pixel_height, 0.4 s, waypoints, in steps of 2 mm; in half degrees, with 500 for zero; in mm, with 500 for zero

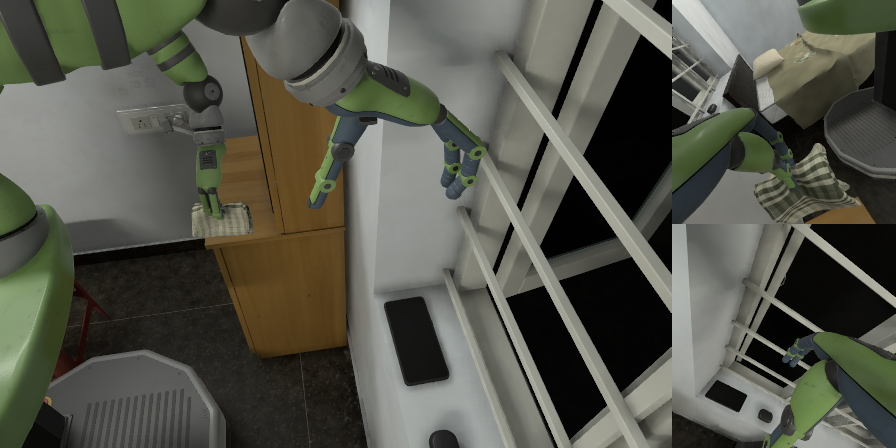R 39 340 338, 0 100 0, 99 0 15, 118, tips 15 -28 141, 23 110 144, 6 110 144. L -284 769 717, 0 100 0, -13 0 99, 5, tips 13 -25 147, 22 -43 144, 6 -46 143. Camera 1620, -2 76 66, 100 3 0

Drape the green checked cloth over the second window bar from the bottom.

R383189640500500500500 L217208426500500500495t502482499i497511494m499506497
